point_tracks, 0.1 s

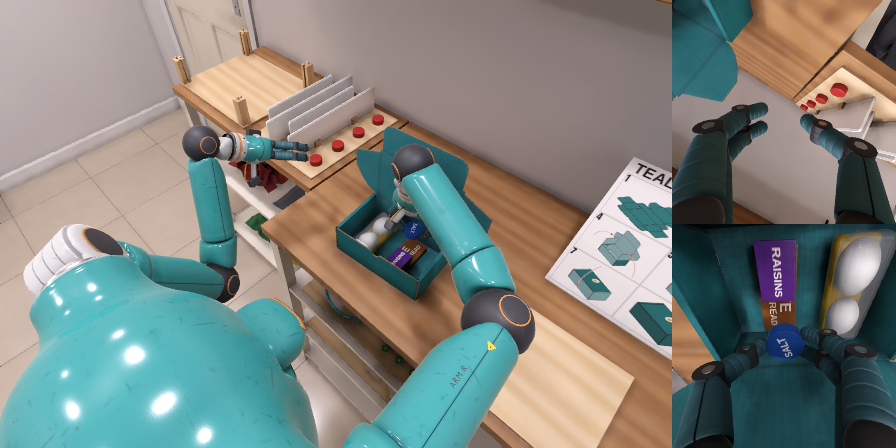R 176 11 901, 18 49 85, -75 -49 44, 34, tips 0 -26 145, 12 25 146, -12 24 146. L -95 -167 956, 74 -3 67, -67 -9 74, 36, tips 0 27 145, 12 -25 147, -12 -26 147. Base. Camera 1646, -4 -65 -76
0: (412.5, 198.8, 0.798)
1: (423.3, 233.8, 0.889)
2: (403.3, 221.9, 0.913)
3: (0.000, -0.026, 0.145)
4: (0.012, 0.025, 0.146)
5: (-0.012, 0.024, 0.146)
10: (250.9, 148.2, 0.876)
11: (288.5, 153.3, 0.976)
12: (302.4, 152.3, 0.935)
13: (0.000, 0.027, 0.145)
14: (0.012, -0.025, 0.147)
15: (-0.012, -0.026, 0.147)
base: (0.000, 0.000, 0.000)

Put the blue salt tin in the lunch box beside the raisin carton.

0: (411.7, 208.1, 0.817)
1: (419.6, 239.7, 0.911)
2: (405.3, 231.0, 0.928)
3: (0.000, -0.018, 0.143)
4: (0.012, 0.019, 0.145)
5: (-0.012, 0.018, 0.144)
10: (251.0, 148.0, 0.875)
11: (288.5, 153.1, 0.976)
12: (302.5, 152.2, 0.935)
13: (0.000, 0.028, 0.145)
14: (0.012, -0.025, 0.146)
